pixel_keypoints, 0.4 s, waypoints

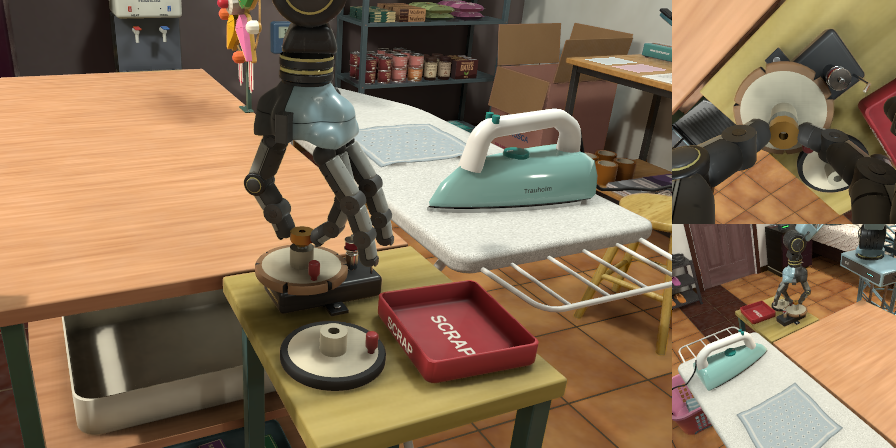R -40 2 802, -4 91 40, 93 18 -32, 21, tips 0 -23 175, 30 95 176, 0 20 178, -30 95 176. Camera 432, 4 -91 -41

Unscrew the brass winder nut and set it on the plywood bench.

R468357499448498495485503506t500499499i500500500m500500501r500501500
